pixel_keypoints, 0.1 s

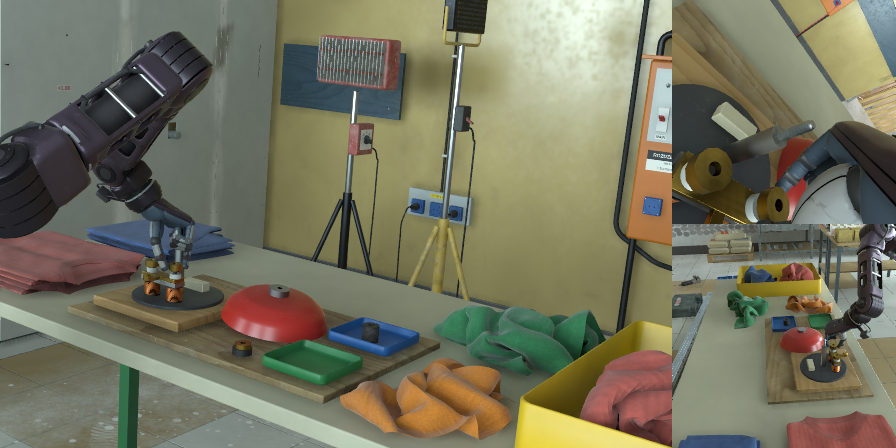R -278 68 1551, 9 100 -1, 78 -7 62, 15, tips 13 21 104, 12 58 106, 6 38 53, -9 36 47, -18 35 43. Base. Camera 505, 7 -98 -20

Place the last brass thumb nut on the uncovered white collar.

R327455492333561494346553505t499495500i500506499m500499504r500499504l500498502 B500500500
